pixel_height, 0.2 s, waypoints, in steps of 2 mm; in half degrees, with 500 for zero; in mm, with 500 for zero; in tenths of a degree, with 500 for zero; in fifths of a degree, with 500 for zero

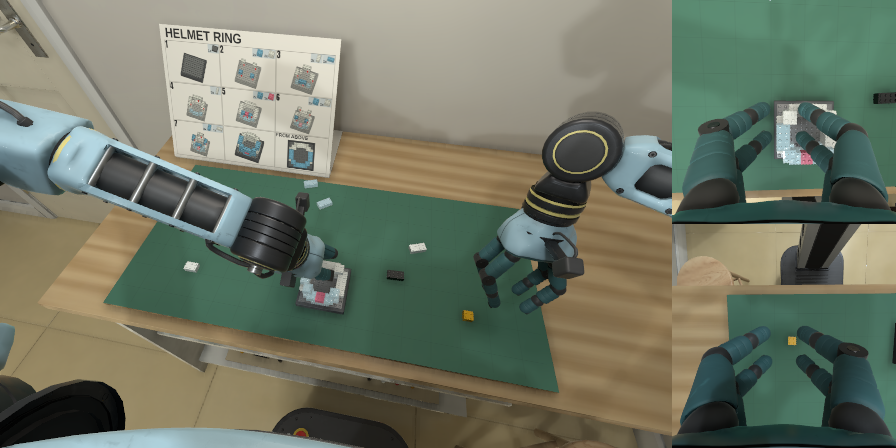R 252 423 186, -7 93 -36, -98 -1 19, 27, tips 19 -22 131, 19 21 131, -19 22 131, -19 -22 131. L -51 487 271, 11 93 36, 98 -4 -19, 28, tips 19 22 131, 19 -22 131, -19 -22 131, -19 22 131. Base. Head 10 53. Camera 1354, 0 80 59, 100 0 0

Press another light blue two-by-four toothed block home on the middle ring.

R506292465500500500501t500500500i500500500m500501500r500500500 L307262435500500500499t500499500i500499500m500500500r500500500 B500500500 E501500
